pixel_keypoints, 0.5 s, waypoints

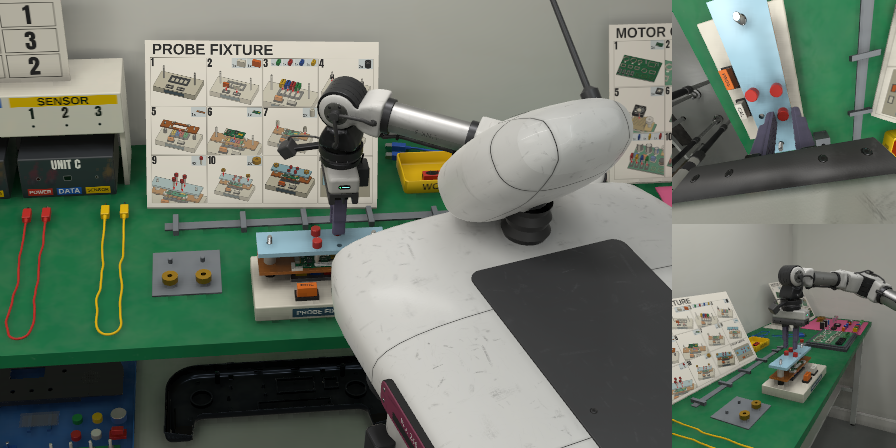R 2 -4 1833, -4 80 59, -12 -59 80, 22. Camera 1205, 3 -80 -60

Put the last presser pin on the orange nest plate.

R536375501534479501530457501
